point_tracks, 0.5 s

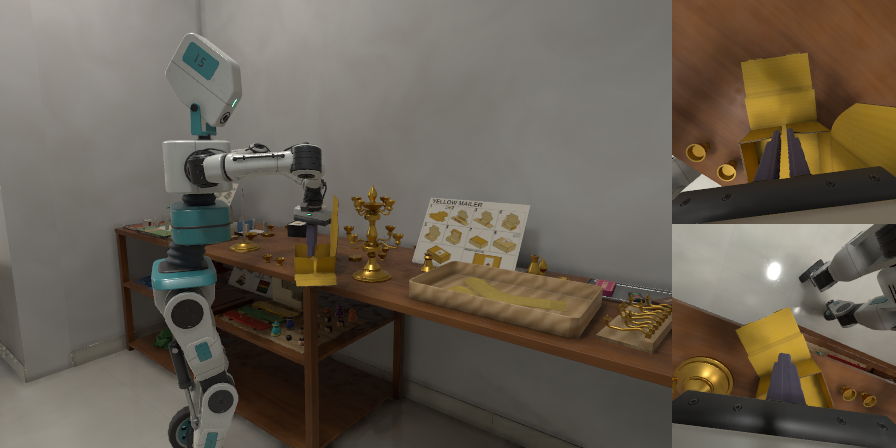R -91 105 1589, -5 95 30, -90 -18 40, 0. L -103 85 1897, 1 98 18, 99 -3 10, 12. Base. Camera 483, 0 -99 -17
0: (311.4, 220.4, 1.553)
1: (312.6, 252.2, 1.585)
2: (307.8, 251.1, 1.593)
10: (310.9, 215.4, 1.876)
11: (315.2, 242.4, 1.898)
12: (307.9, 242.6, 1.895)
base: (0.000, 0.000, 0.000)

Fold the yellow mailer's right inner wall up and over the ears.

0: (310.8, 226.5, 1.501)
1: (311.8, 258.4, 1.541)
2: (308.2, 256.3, 1.554)
10: (310.7, 218.0, 1.879)
11: (315.2, 245.1, 1.901)
12: (307.0, 245.3, 1.898)
